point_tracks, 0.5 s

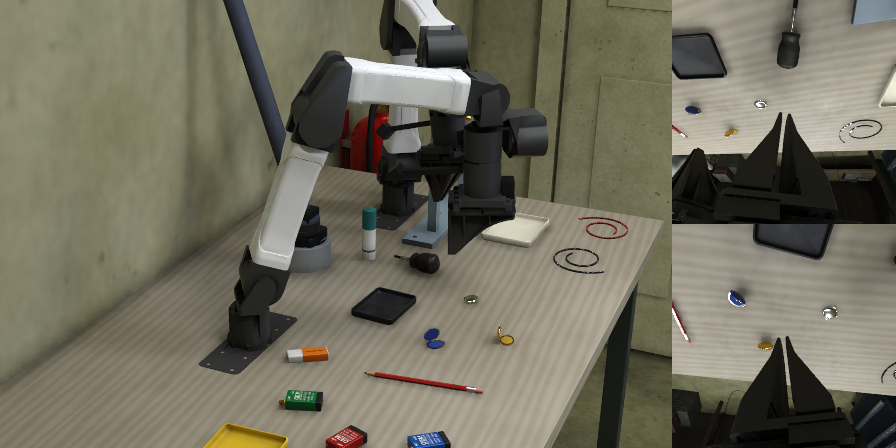R 181 35 1746, 3 93 37, 9 -37 92, 6. L 173 -50 1910, 15 96 22, 71 -26 65, 6. Camera 1686, 0 -92 -39
0: (452.0, 172.7, 1.701)
1: (451.2, 248.7, 1.734)
2: (451.0, 242.3, 1.758)
10: (427.3, 124.3, 1.884)
11: (441.3, 191.8, 1.918)
12: (431.4, 195.4, 1.902)

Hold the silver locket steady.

0: (479.6, 178.7, 1.784)
1: (482.9, 250.4, 1.819)
2: (474.6, 244.8, 1.841)
10: (402.3, 135.2, 1.932)
11: (434.6, 197.2, 1.936)
12: (421.0, 202.7, 1.931)
